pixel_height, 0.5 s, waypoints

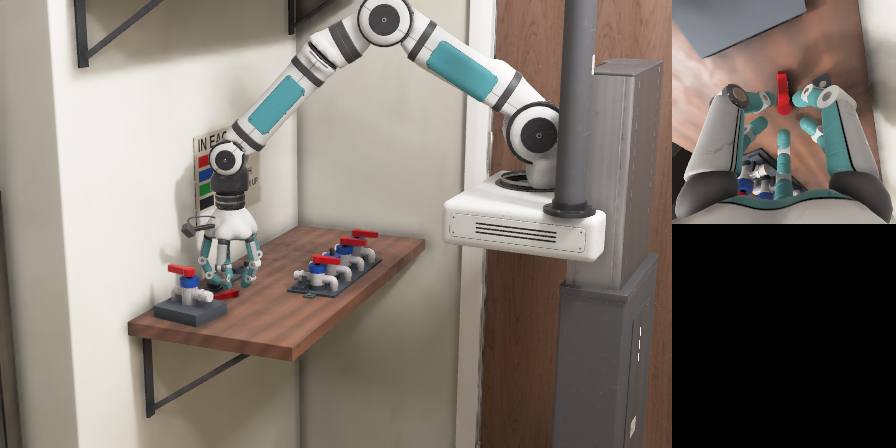R -210 627 1967, 0 100 1, 28 -1 96, 44, tips 0 -30 147, 29 -9 147, 18 24 147, -18 24 146, -29 -9 147. Base. Camera 666, 0 25 97, 100 0 0

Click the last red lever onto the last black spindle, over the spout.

R232287017500493500499t500500500i500500500m500500500r501500500l500500500 B500500500
